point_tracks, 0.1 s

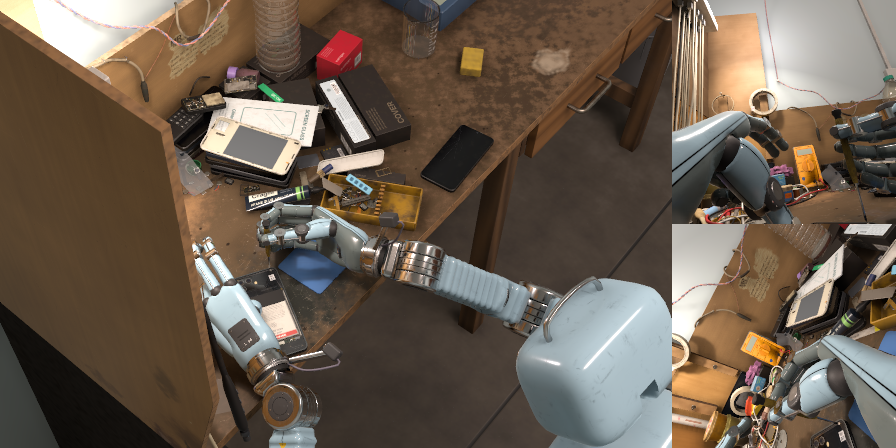R -106 17 1614, -91 25 -32, -40 -49 77, 4, tips 17 76 127, 24 94 124, 7 100 128, -11 108 123, -28 111 106. L -165 84 1608, -11 -27 96, 60 75 27, 108, tips 15 -30 126, 25 -155 128, 6 -155 127, -9 -63 72, -21 -61 62. Camera 2145, 0 -61 -79
0: (337.4, 215.1, 1.653)
1: (270.2, 237.6, 1.605)
2: (264.7, 229.8, 1.623)
3: (0.017, 0.076, 0.127)
4: (0.024, 0.094, 0.124)
5: (0.007, 0.100, 0.128)
6: (-0.011, 0.108, 0.123)
7: (-0.028, 0.111, 0.106)
10: (229.9, 303.1, 1.493)
11: (254.7, 306.9, 1.625)
12: (203.3, 246.4, 1.590)
13: (0.015, -0.030, 0.126)
14: (0.025, -0.155, 0.128)
15: (0.006, -0.155, 0.127)
16: (-0.009, -0.063, 0.072)
17: (-0.021, -0.061, 0.062)

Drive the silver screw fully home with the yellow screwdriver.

0: (328.3, 202.1, 1.669)
1: (271.5, 235.9, 1.607)
2: (264.3, 230.8, 1.621)
3: (0.019, 0.083, 0.125)
4: (0.023, 0.086, 0.121)
5: (0.008, 0.100, 0.127)
10: (229.9, 303.5, 1.494)
11: (254.5, 307.1, 1.627)
12: (203.2, 246.7, 1.592)
13: (0.014, -0.029, 0.126)
16: (-0.010, -0.063, 0.071)
17: (-0.020, -0.061, 0.062)
